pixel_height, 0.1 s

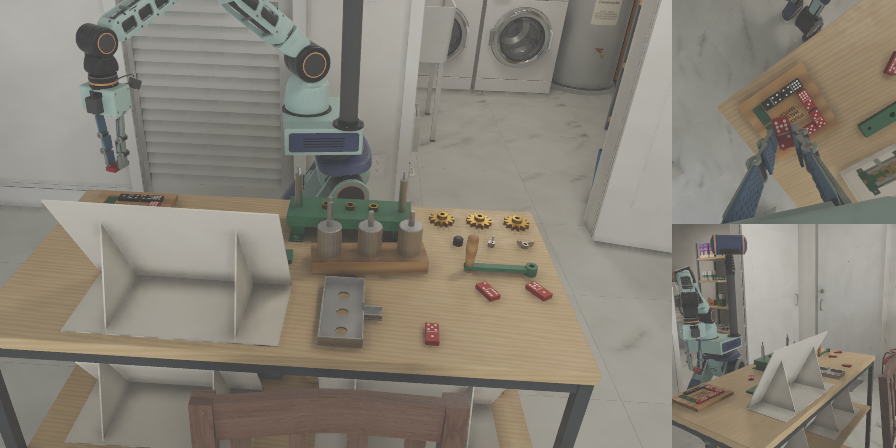R -514 636 1349, -1 100 0, 93 1 -38, 26. Base. Camera 794, 1 51 86, 100 -3 0

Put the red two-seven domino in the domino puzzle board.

R112162146500495500474 B500500500
